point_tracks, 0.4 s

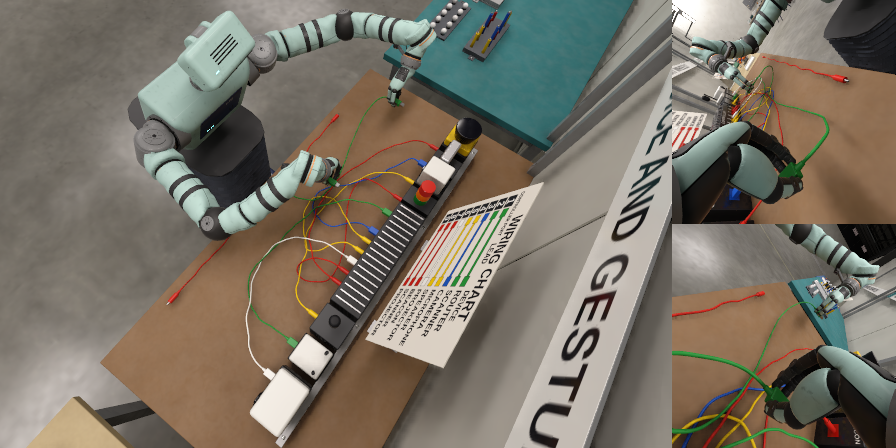R -18 -135 1053, 5 45 89, 57 -75 34, 13, tips 13 25 104, 18 51 106, 4 51 105. L 198 -417 1179, 6 44 90, 57 -75 33, 13, tips 12 -26 104, 18 -51 105, 3 -52 105. Base. Camera 1025, 6 -37 -93
0: (325.9, 153.0, 0.946)
1: (325.7, 181.9, 1.047)
2: (332.1, 174.1, 1.058)
3: (0.013, 0.025, 0.104)
4: (0.018, 0.051, 0.106)
5: (0.004, 0.051, 0.105)
10: (397.4, 69.1, 1.072)
11: (396.3, 95.8, 1.185)
12: (391.2, 102.0, 1.174)
13: (0.012, -0.026, 0.104)
14: (0.018, -0.051, 0.105)
15: (0.003, -0.052, 0.105)
base: (0.000, 0.000, 0.000)

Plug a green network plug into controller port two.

0: (327.9, 155.1, 0.948)
1: (328.6, 182.0, 1.052)
2: (332.4, 177.4, 1.059)
3: (0.014, 0.039, 0.099)
4: (0.018, 0.041, 0.102)
5: (0.004, 0.046, 0.103)
10: (399.3, 71.4, 1.075)
11: (396.5, 98.9, 1.186)
12: (393.5, 102.6, 1.180)
13: (0.015, -0.040, 0.100)
14: (0.017, -0.042, 0.102)
15: (0.003, -0.048, 0.104)
base: (0.072, 0.002, -0.008)
